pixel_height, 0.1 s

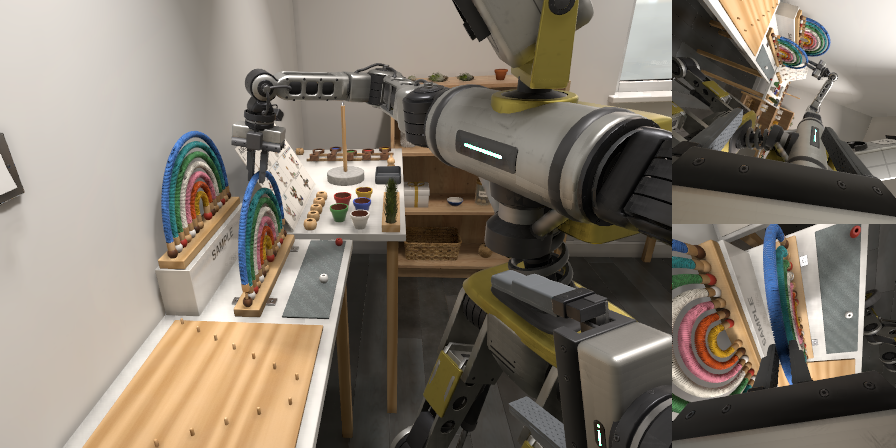R -203 323 992, -18 98 2, 98 18 -12, 16. L 141 258 295, -27 25 93, -15 -96 22, 110. Base. Camera 587, -2 42 91, 100 5 0

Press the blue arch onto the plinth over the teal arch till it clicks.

R256176263500500500484 L518348329500500500500 B500500500
